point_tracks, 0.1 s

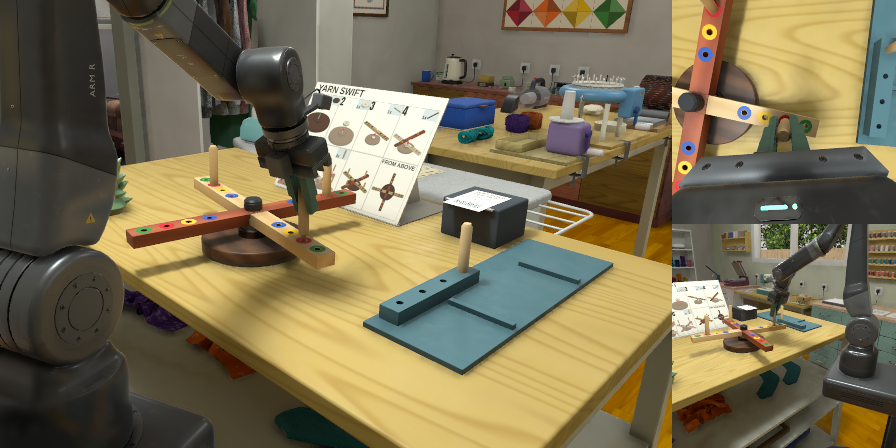R -50 -33 943, 18 80 58, 81 21 -54, 16. Base. Camera 1399, 2 -94 -33
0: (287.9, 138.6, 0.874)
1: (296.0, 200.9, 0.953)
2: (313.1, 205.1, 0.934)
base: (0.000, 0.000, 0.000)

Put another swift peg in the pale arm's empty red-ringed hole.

0: (287.7, 143.3, 0.876)
1: (297.6, 205.6, 0.953)
2: (311.0, 208.9, 0.938)
